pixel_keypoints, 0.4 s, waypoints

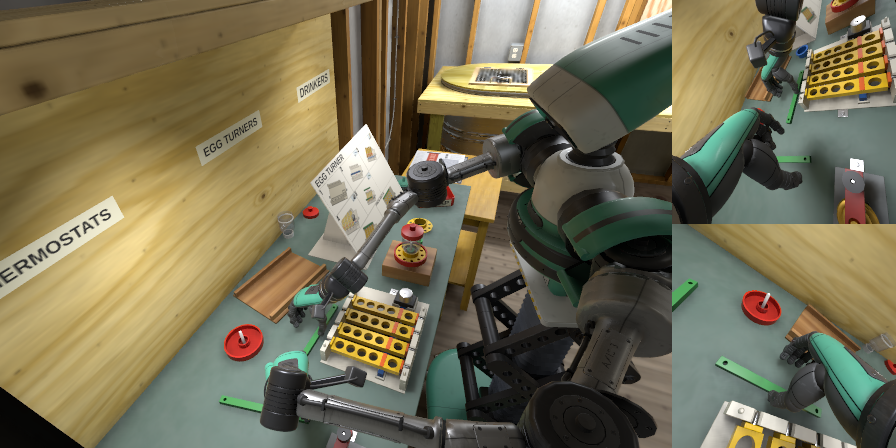R -69 258 861, 1 85 52, -88 -23 40, 54, tips 15 13 124, 21 81 126, 4 81 125, -12 82 122, -28 83 109. L -61 320 648, 7 80 59, 21 57 -79, 46, tips 15 -5 124, 15 -88 125, 6 -44 74, -10 -40 66, -22 -39 59. Base. Camera 754, -7 -80 -60

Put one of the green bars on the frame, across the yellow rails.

R469599502486661500459643504t500500500i500500500m500500500r500500500l501500500 L458696500469778497465724504t500500500i500500500m500500499r500500499l501500499 B500500500
